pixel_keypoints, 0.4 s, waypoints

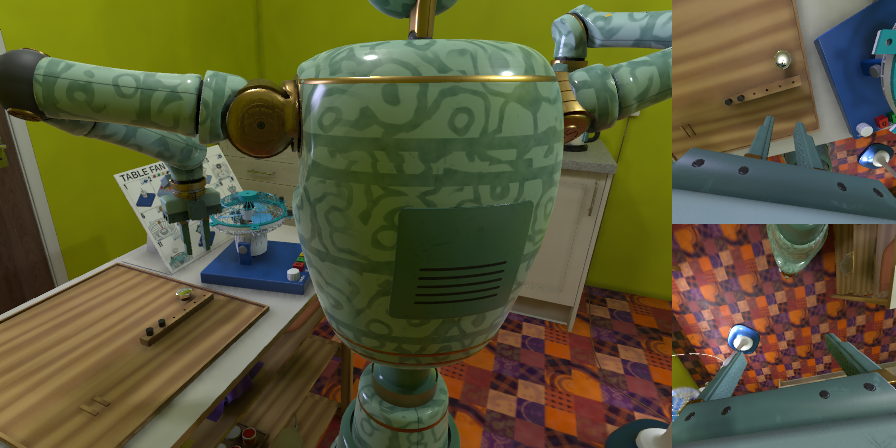R 484 -201 937, -1 92 39, -91 -17 37, 110. L -302 49 922, 0 93 38, 81 -22 54, 29. Base. Camera 573, 0 -92 -38

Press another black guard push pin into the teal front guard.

R727279500 L312539459335613455310619467 B500500500
